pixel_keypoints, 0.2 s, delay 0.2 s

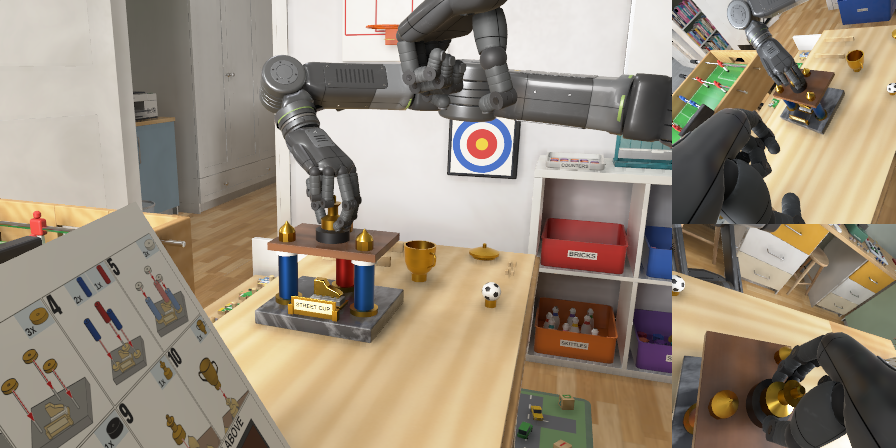R -5 -9 926, 0 97 25, 64 19 -75, 32, tips 15 21 124, 24 68 125, 7 69 125, -10 40 66, -22 39 59. L 121 -103 579, 12 94 32, 54 21 -82, 28, tips 16 -17 107, 16 -76 108, 6 -44 74, -10 -40 66, -21 -39 60. Base. Camera 1125, 0 -97 -25

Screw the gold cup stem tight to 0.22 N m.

R497372499494486496498494504t503525494i499489497m499489496r500500497l501500498 L619140499642339502611334496t500500500i500500500m500500500r500500500l500500500 B500500500
